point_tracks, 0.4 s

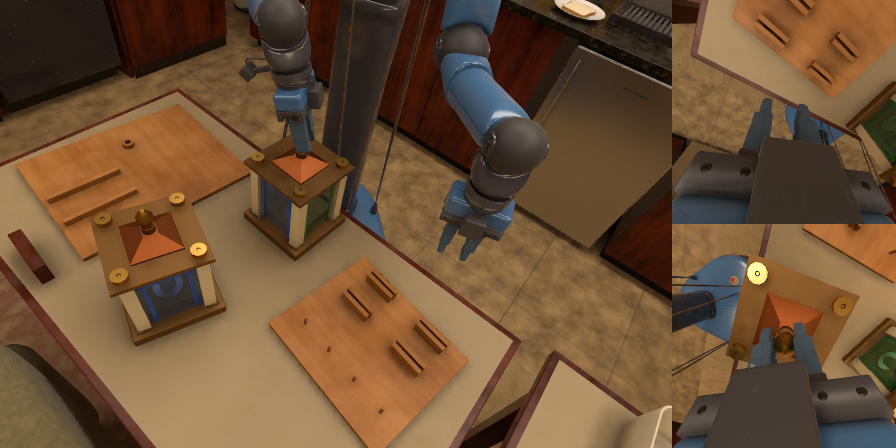R -59 -160 795, 11 66 74, -20 75 -63, 24. L 202 39 710, -13 63 77, -92 -36 14, 28. Base. Camera 765, 13 -62 -77
0: (292.7, 81.7, 0.706)
1: (306.9, 132.0, 0.809)
2: (301.0, 146.4, 0.781)
10: (481.8, 198.9, 0.618)
11: (439.9, 240.7, 0.714)
12: (467.0, 251.2, 0.707)
base: (0.000, 0.000, 0.000)

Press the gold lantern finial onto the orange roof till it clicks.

0: (292.3, 87.0, 0.714)
1: (304.9, 140.1, 0.809)
2: (302.3, 146.5, 0.796)
